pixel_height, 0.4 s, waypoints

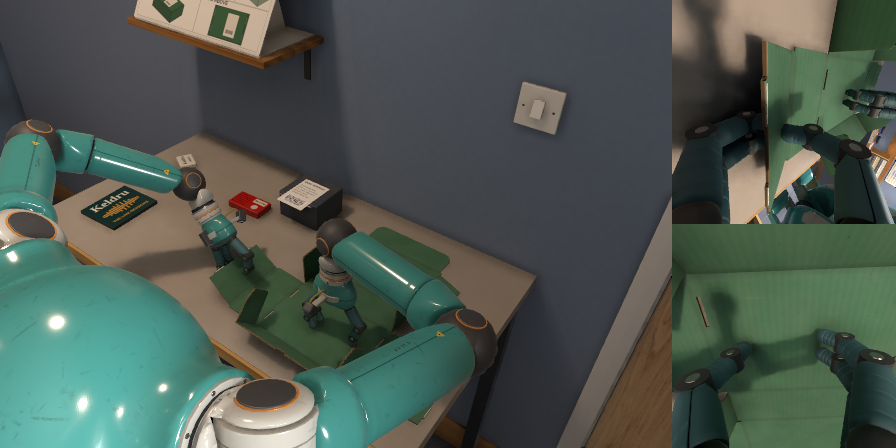R 14 852 771, 0 100 2, -80 -1 60, 72, tips 0 -45 146, 12 44 147, -12 44 147. L -178 850 920, 52 75 -40, 59 -66 -47, 0, tips 0 5 127, 12 -12 129, -12 -12 129. Base. Camera 871, 1 61 79, 100 -2 0

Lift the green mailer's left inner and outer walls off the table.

R333333007499500500502t500500499i500504500m500502499 L248271038506500508499t500494497i500505498m500505498 B500500500
